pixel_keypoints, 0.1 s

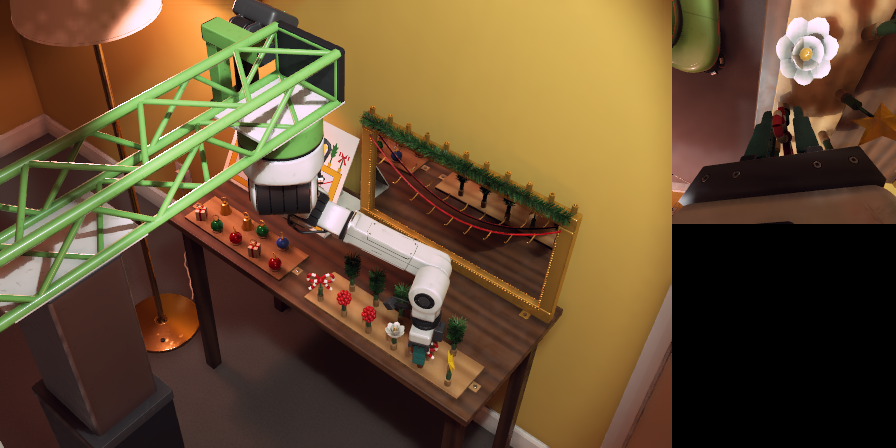R 200 304 1843, 0 73 68, 32 -65 69, 28. Base. Camera 1545, 0 -73 -69

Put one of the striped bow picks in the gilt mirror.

R587642500582695505585687495 B500500500
